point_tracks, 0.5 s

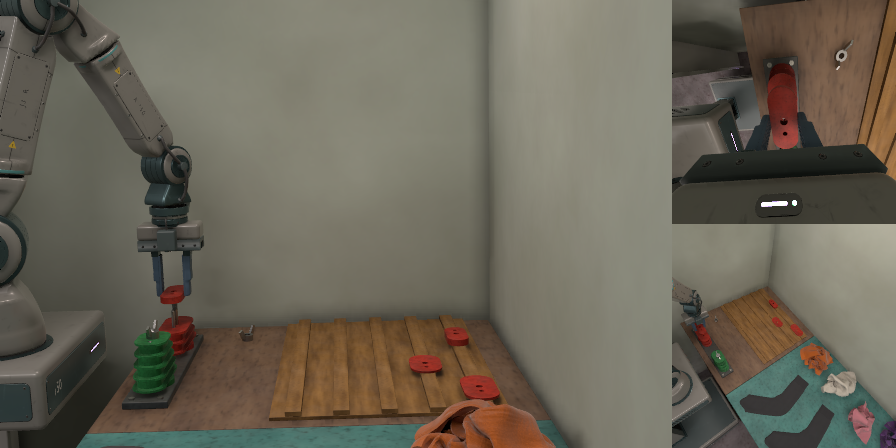R -292 117 1578, 3 99 16, 100 -3 -1, 38. Base. Camera 478, -3 -99 -16
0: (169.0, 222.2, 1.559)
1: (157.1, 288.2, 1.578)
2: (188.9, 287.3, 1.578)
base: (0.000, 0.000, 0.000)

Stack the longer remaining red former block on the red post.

0: (169.2, 226.2, 1.560)
1: (159.7, 292.1, 1.580)
2: (186.5, 291.4, 1.579)
